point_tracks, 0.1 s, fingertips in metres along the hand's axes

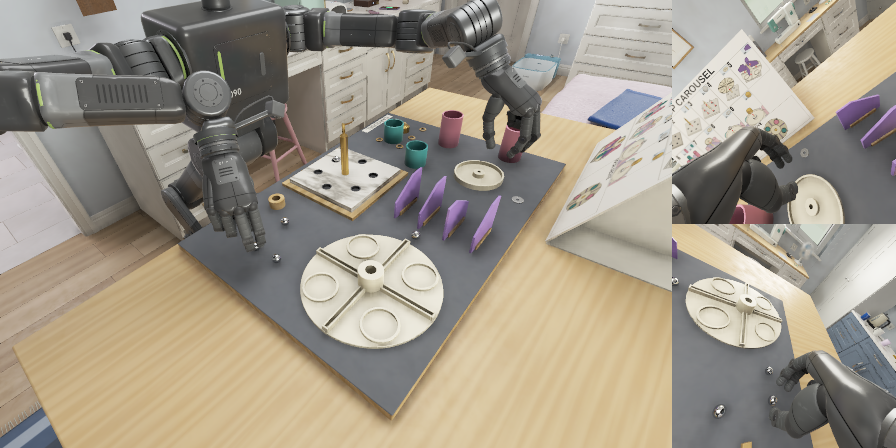R -142 16 611, 5 76 65, 33 61 -72, 30, tips 15 24 124, 24 70 125, 6 69 125, -10 40 66, -21 39 60. L 316 -148 683, 6 75 66, -76 -40 52, 26, tips 15 -26 124, 24 -67 125, 7 -67 125, -10 -40 66, -21 -39 59. Base. Camera 1341, -5 -75 -66
0: (234.9, 172.4, 0.532)
1: (249.0, 223.3, 0.629)
2: (253.7, 241.9, 0.593)
3 thumb: (0.015, 0.024, 0.124)
4 index: (0.024, 0.070, 0.125)
5 middle: (0.006, 0.069, 0.125)
6 ring: (-0.010, 0.040, 0.066)
7 little: (-0.021, 0.039, 0.060)
10: (519.5, 80.8, 0.603)
11: (489.8, 141.3, 0.695)
12: (513.9, 148.2, 0.671)
13 thumb: (0.015, -0.026, 0.124)
14 index: (0.024, -0.067, 0.125)
15 middle: (0.007, -0.067, 0.125)
16 ring: (-0.010, -0.040, 0.066)
17 little: (-0.021, -0.039, 0.059)
base: (0.000, 0.000, 0.000)

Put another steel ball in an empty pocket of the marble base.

0: (234.8, 172.5, 0.533)
1: (248.8, 223.4, 0.630)
2: (253.6, 241.9, 0.593)
3 thumb: (0.015, 0.023, 0.124)
5 middle: (0.006, 0.070, 0.125)
10: (519.2, 80.8, 0.603)
11: (489.6, 141.3, 0.694)
12: (513.7, 148.2, 0.671)
16 ring: (-0.010, -0.041, 0.065)
